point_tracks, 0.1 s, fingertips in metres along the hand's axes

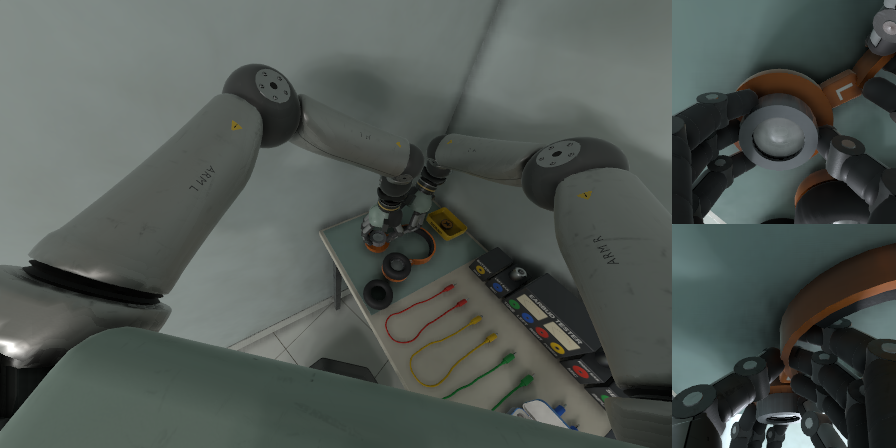R 210 10 751, -36 77 53, 61 62 -49, 0, tips 0 -8 143, 23 13 143, 0 8 146, -23 11 146. L 137 42 710, -1 62 79, 98 15 -10, 46, tips 0 29 144, 23 -26 146, 0 -35 147, -23 -25 146. Base. Camera 625, 0 -61 -79
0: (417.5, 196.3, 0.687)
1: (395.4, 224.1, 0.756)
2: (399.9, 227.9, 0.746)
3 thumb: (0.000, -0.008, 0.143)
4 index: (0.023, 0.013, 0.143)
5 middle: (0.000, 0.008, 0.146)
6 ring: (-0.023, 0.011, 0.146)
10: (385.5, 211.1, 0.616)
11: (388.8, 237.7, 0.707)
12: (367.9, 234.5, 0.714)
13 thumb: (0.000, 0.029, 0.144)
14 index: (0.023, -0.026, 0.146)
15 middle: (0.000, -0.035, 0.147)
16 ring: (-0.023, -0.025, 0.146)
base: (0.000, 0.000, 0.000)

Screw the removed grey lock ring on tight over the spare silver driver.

0: (417.1, 197.0, 0.689)
1: (395.1, 224.5, 0.759)
2: (399.5, 228.3, 0.749)
3 thumb: (0.000, 0.021, 0.124)
4 index: (0.023, 0.002, 0.138)
5 middle: (0.000, -0.014, 0.135)
6 ring: (-0.023, -0.009, 0.137)
10: (384.8, 211.5, 0.618)
11: (385.2, 240.9, 0.702)
12: (370.7, 232.2, 0.722)
13 thumb: (0.000, 0.030, 0.144)
14 index: (0.023, -0.026, 0.147)
15 middle: (0.000, -0.035, 0.148)
16 ring: (-0.023, -0.026, 0.146)
